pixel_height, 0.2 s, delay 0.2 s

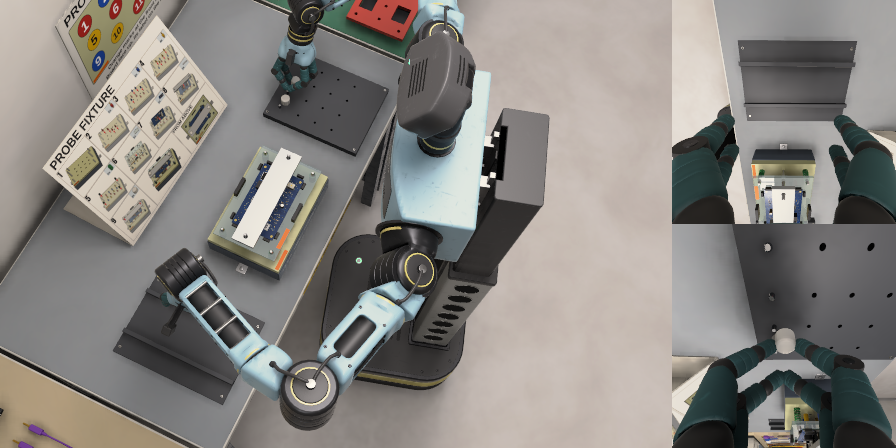R -43 1609 980, -14 94 -31, 91 0 -42, 15, tips 18 -14 131, 19 17 132, -19 5 127, -19 -6 127. L -216 1494 397, 0 100 0, -90 0 43, 103, tips 19 60 131, 19 -60 131, -19 -60 131, -19 60 132. Base. Camera 1672, 4 93 36, 100 -4 0

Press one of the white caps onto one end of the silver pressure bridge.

R280108109500494500485t500516493i500472486m500486493r500513493 L196306178500500500500t500499500i500500500m500500500r500499500 B500500500
